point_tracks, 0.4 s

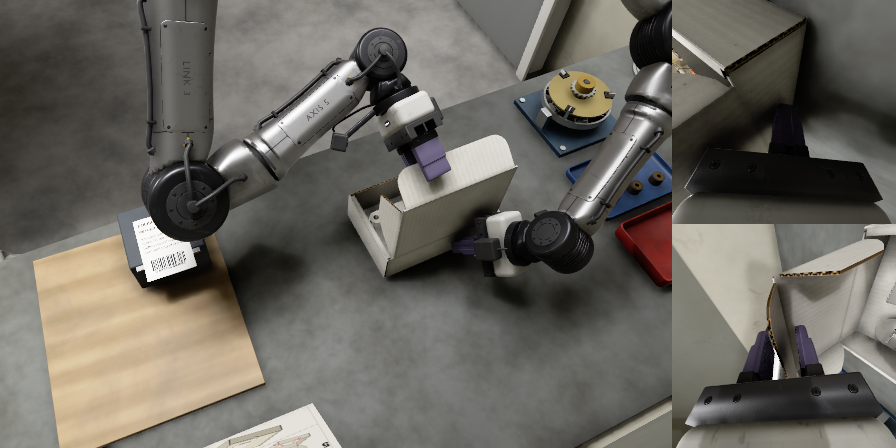R 135 -76 807, 45 89 5, -23 6 97, 29. L 216 35 950, -61 5 79, 19 98 9, 0. Base. Camera 866, 2 -52 -85
0: (392.2, 93.7, 0.801)
1: (436.2, 166.8, 0.783)
2: (422.7, 172.1, 0.831)
10: (525.8, 242.4, 0.856)
11: (464.1, 249.6, 0.951)
12: (462.1, 238.0, 0.949)
base: (0.000, 0.000, 0.000)

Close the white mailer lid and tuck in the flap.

0: (422.0, 49.5, 0.791)
1: (457.5, 128.7, 0.773)
2: (437.5, 134.5, 0.835)
10: (526.6, 241.7, 0.856)
11: (464.8, 249.1, 0.952)
12: (462.7, 237.3, 0.950)
